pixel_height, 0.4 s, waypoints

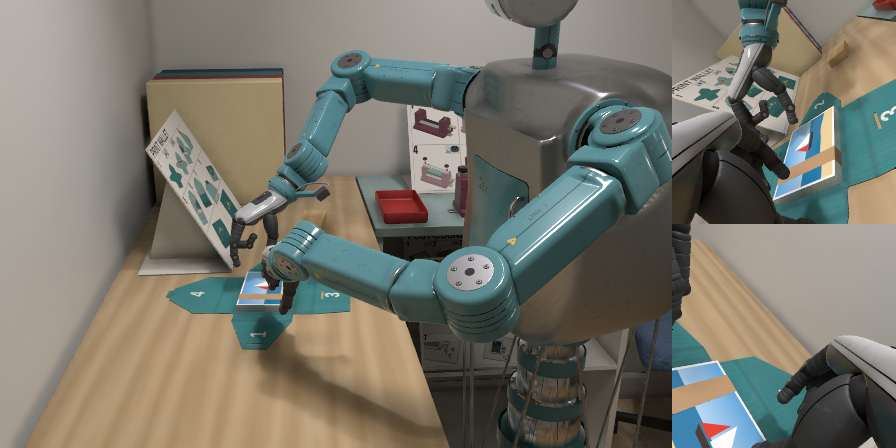R -167 529 1264, -10 98 -19, -88 -18 -43, 27, tips 15 18 125, 15 76 126, 7 44 74. L -103 535 1118, -14 94 31, 38 34 -86, 27, tips 15 -18 124, 15 -76 125, 6 -43 74. Base. Camera 590, 0 34 94, 100 0 0

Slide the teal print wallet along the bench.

R245258058499477508501t500499500i500500500m500500500 L282290053t500500500i500500500m500500500 B500500500
